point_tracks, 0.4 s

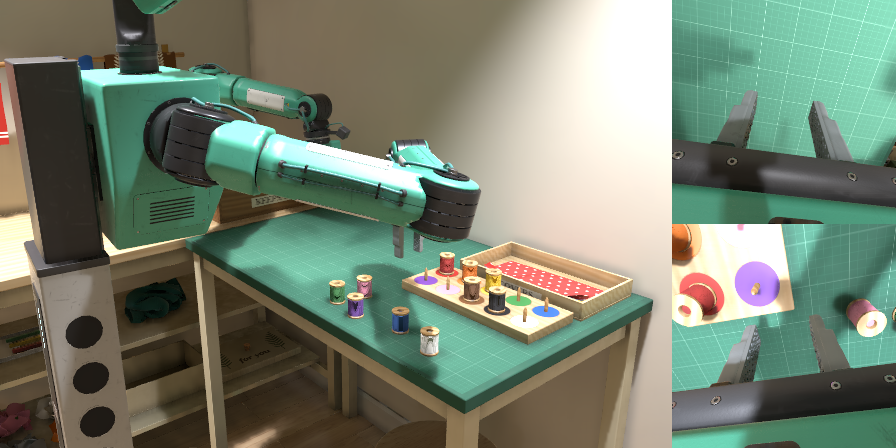R 160 55 1430, 2 95 31, -79 21 -58, 47. L -32 -91 1682, 11 97 20, -79 20 -58, 50. Base. Camera 1395, -2 -95 -31
0: (408.2, 195.6, 1.393)
1: (418.5, 244.6, 1.449)
2: (396.4, 251.6, 1.410)
10: (317.3, 141.9, 1.659)
11: (311.7, 190.5, 1.662)
12: (333.2, 185.8, 1.703)
base: (0.000, 0.000, 0.000)

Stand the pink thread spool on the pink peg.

0: (380.2, 202.4, 1.375)
1: (391.6, 251.8, 1.432)
2: (368.4, 259.0, 1.393)
10: (317.3, 141.9, 1.659)
11: (311.8, 190.5, 1.662)
12: (333.2, 185.8, 1.703)
